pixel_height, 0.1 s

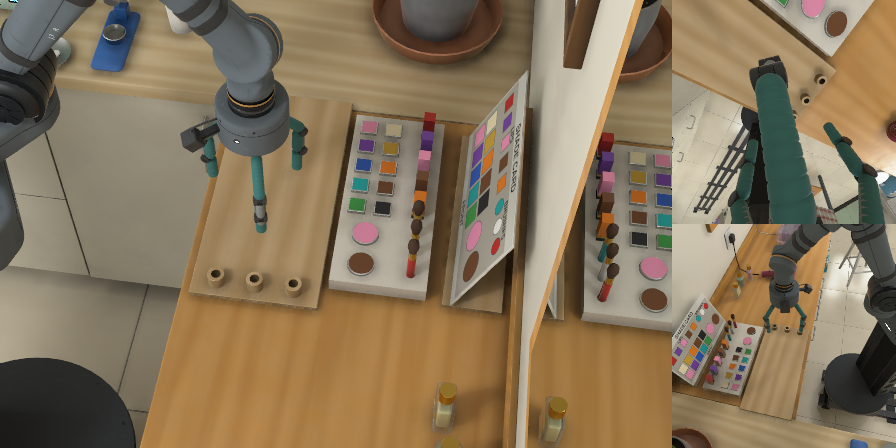R -101 1321 994, -1 100 0, 92 1 -39, 128. Base. Camera 1477, 1 82 58, 100 -1 0

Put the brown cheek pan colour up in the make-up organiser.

done
